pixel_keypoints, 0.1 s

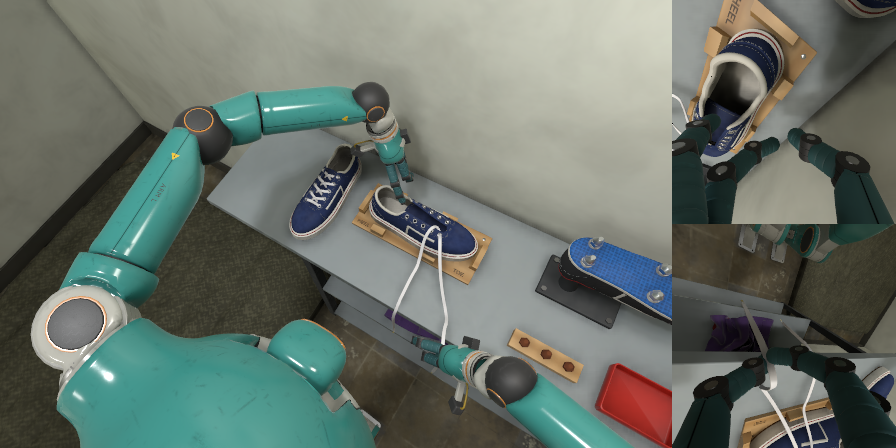R 199 256 806, -24 12 96, -94 -29 -20, 14, tips 0 -17 146, 12 -8 134, -12 37 146. L 157 -122 919, 41 42 81, 1 -89 46, 37, tips 0 12 145, 12 -72 147, -12 -12 146. Base. Camera 1693, -10 -42 -90

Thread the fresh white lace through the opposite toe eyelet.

R648690437615681443602676444t500501500i500499500m500501500 L551373500t500500501i500500500m500500500 B500500500
